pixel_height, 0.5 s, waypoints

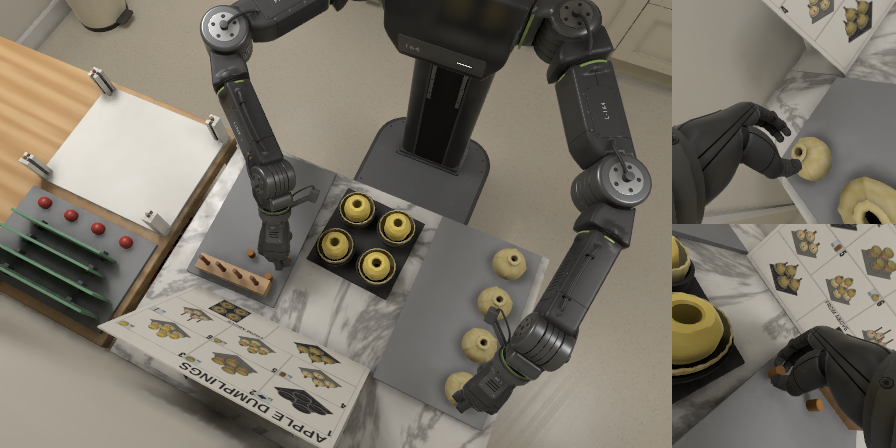R -159 983 322, 0 100 0, -10 0 -100, 9, tips 13 29 104, 20 51 105, 5 51 105, -8 34 54, -18 33 48. L 200 933 44, 0 100 0, 71 0 70, 33, tips 12 -16 105, 20 -62 105, 5 -62 105, -8 -34 56, -18 -33 51. Base. Camera 1017, -5 93 37, 100 5 0

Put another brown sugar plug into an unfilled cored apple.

R299241096500500500491t501507499i499496499m500496498r500500497l500501497 L469387085500500500499t500500500i500500500m500500500r500500499l500500500 B500500500
